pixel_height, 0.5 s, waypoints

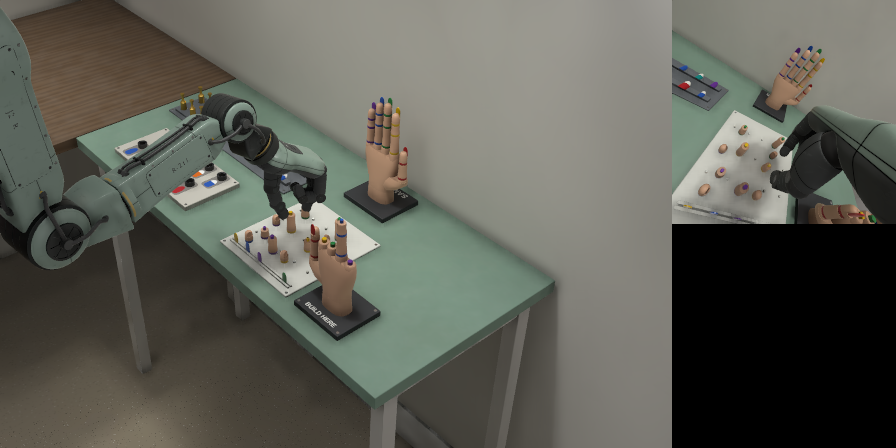R -73 960 1319, 0 100 -1, 87 1 49, 15, tips 19 32 148, 21 80 150, 8 53 89, -14 48 79. Base. Camera 1066, 0 60 80, 100 0 0

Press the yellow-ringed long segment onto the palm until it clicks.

R290203065501499500499t500501500i500499500m499500500r500500500 B500500500
